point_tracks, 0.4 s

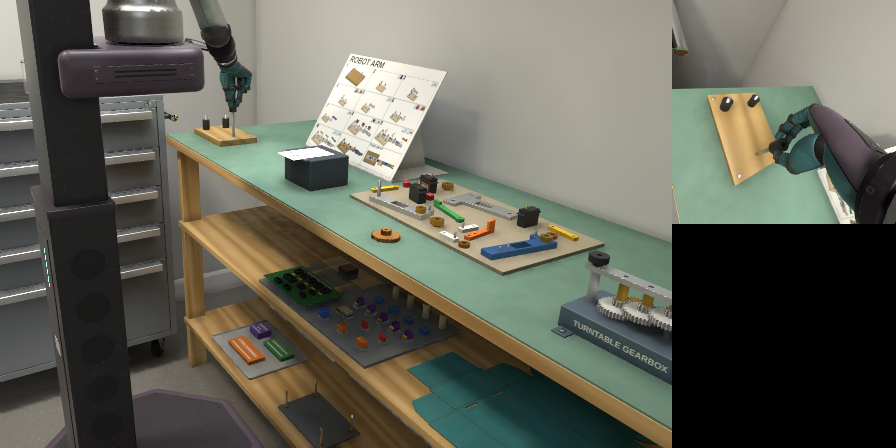R -303 -356 1825, -1 93 37, 27 -35 90, 14, tips 15 33 124, 24 62 125, 6 61 125, -10 43 56, -22 41 51. Base. Camera 1301, 4 -93 -36
0: (229.6, 59.6, 1.781)
1: (229.3, 102.6, 1.810)
2: (234.1, 100.6, 1.841)
3: (0.015, 0.033, 0.124)
4: (0.024, 0.062, 0.125)
5: (0.006, 0.061, 0.125)
6: (-0.010, 0.043, 0.056)
7: (-0.022, 0.041, 0.051)
base: (0.000, 0.000, 0.000)

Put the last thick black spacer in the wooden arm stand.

0: (229.6, 61.4, 1.783)
1: (230.3, 103.9, 1.818)
2: (233.2, 102.7, 1.836)
3: (0.016, 0.044, 0.120)
4: (0.023, 0.056, 0.124)
5: (0.006, 0.056, 0.123)
